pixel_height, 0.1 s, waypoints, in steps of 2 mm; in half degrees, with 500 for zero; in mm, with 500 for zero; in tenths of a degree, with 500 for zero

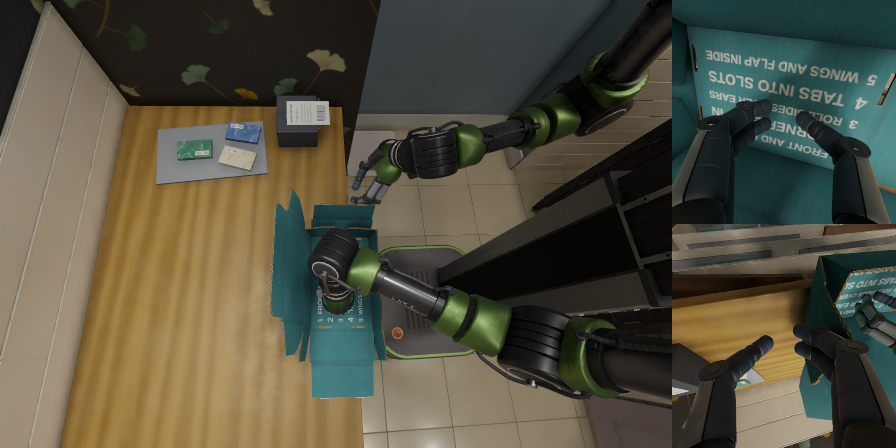R 102 706 332, -46 86 -23, 12 -19 -97, 22, tips 0 -20 146, 12 18 146, -12 19 147. L 62 790 121, 10 97 23, 6 22 -97, 26, tips 0 22 146, 12 -21 147, -12 -21 147. Base. Camera 1675, 6 94 33, 100 -7 0

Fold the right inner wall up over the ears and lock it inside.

R356194488500500500499t500500500i500500500m500499500 L339287436502500499520t500519504i500500500m500500500 B500499500
